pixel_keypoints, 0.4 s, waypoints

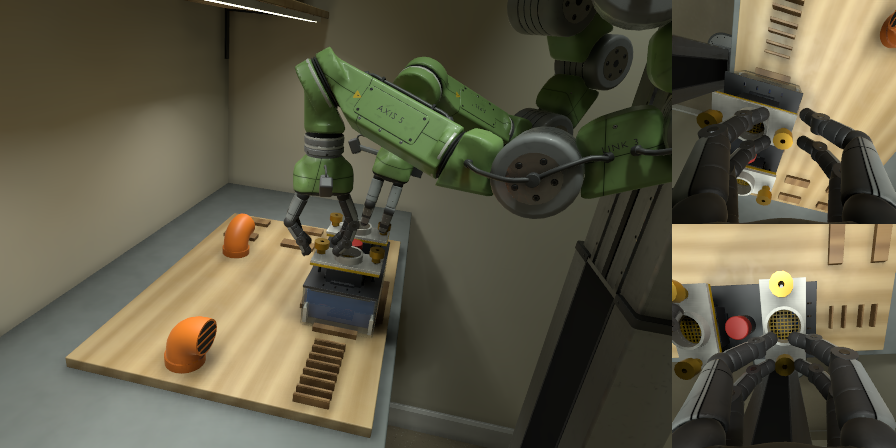R 76 -9 853, -26 88 40, 21 -35 91, 11, tips 18 -14 146, 18 12 145, -18 19 147, -18 -18 148. L -23 31 734, -4 92 39, -100 -2 -5, 33, tips 19 25 147, 18 -24 147, -18 -24 146, -18 24 147. Base. Camera 473, 10 -92 -39

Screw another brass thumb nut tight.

R557404499535490521551488506t500498501i500504501m500494499r500504499 L486422502481536483503515532t500500500i500499500m500500500r500500500 B500500500
